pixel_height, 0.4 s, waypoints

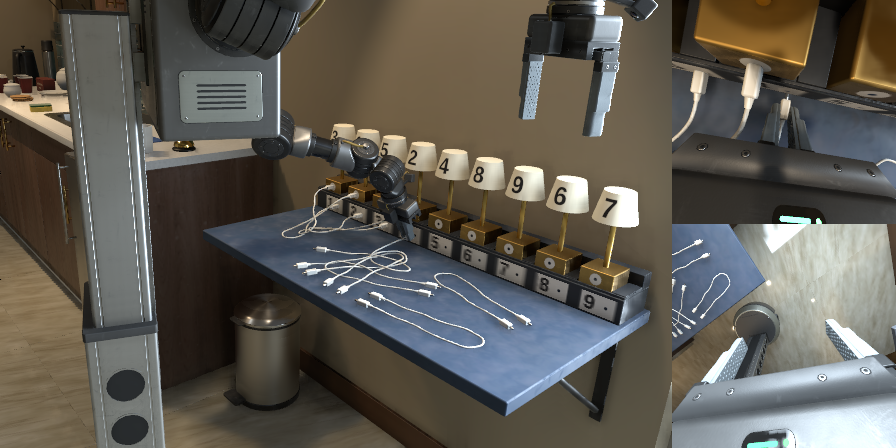R 281 112 752, 0 100 0, 35 0 -94, 110. L 216 565 1551, 35 89 30, 65 0 -76, 12. Base. Camera 604, 1 33 94, 100 -3 0

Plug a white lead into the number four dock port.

R557116492 L409232039500500500488
